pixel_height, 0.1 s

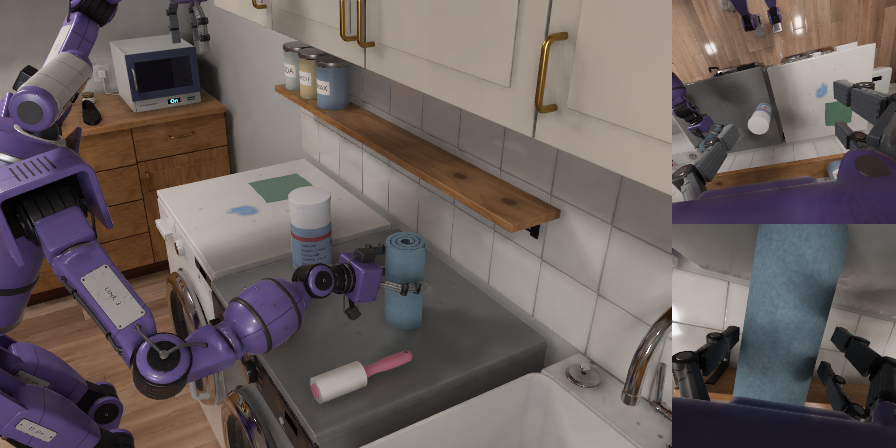R 142 762 1211, 82 26 52, -53 0 85, 118. L -334 322 1515, 0 100 0, -47 0 88, 128. Camera 880, -1 47 88, 100 2 0

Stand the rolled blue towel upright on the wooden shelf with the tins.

R406271117500500500460
